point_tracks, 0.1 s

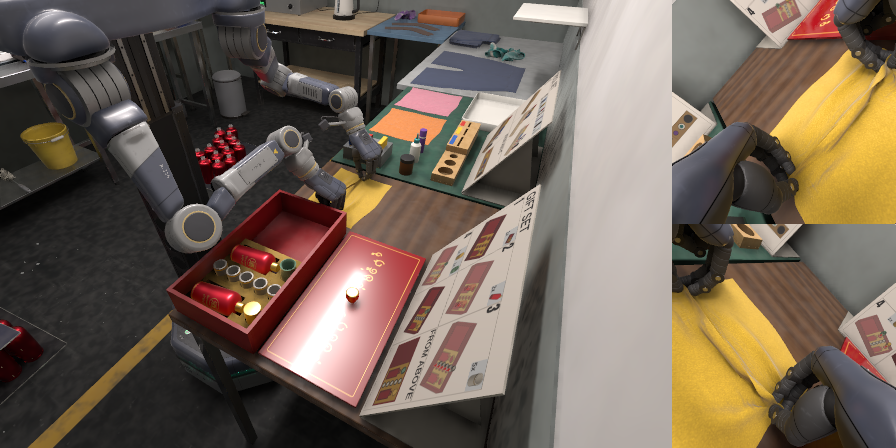R -11 -37 974, 0 75 66, 98 14 -15, 0, tips 18 34 123, 23 48 124, 5 42 123, -10 40 59, -21 40 53. L 87 -152 1102, 0 75 66, -67 -49 56, 0, tips 17 -38 124, 23 -56 123, 7 -48 125, -10 -41 57, -21 -40 52. Base. Camera 631, 0 -75 -66
0: (330.7, 173.7, 0.894)
1: (327.5, 209.4, 0.976)
2: (334.5, 210.3, 0.973)
3: (0.018, 0.034, 0.123)
4: (0.023, 0.048, 0.124)
5: (0.005, 0.042, 0.123)
6: (-0.010, 0.040, 0.059)
7: (-0.021, 0.040, 0.053)
10: (364.7, 140.4, 1.022)
11: (360.4, 173.6, 1.108)
12: (365.0, 176.2, 1.096)
13: (0.017, -0.038, 0.124)
14: (0.023, -0.056, 0.123)
15: (0.007, -0.048, 0.125)
16: (-0.010, -0.041, 0.057)
17: (-0.021, -0.040, 0.052)
base: (0.000, 0.000, 0.000)

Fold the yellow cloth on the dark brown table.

0: (331.0, 170.2, 0.888)
1: (327.6, 206.5, 0.969)
2: (334.6, 207.4, 0.966)
3: (0.018, 0.051, 0.117)
4: (0.021, 0.040, 0.121)
5: (0.005, 0.037, 0.120)
6: (-0.010, 0.041, 0.057)
7: (-0.021, 0.040, 0.052)
10: (365.1, 137.5, 1.017)
11: (360.7, 170.9, 1.103)
12: (365.2, 173.5, 1.091)
13: (0.018, -0.061, 0.115)
14: (0.023, -0.054, 0.122)
15: (0.004, -0.036, 0.119)
17: (-0.021, -0.041, 0.051)
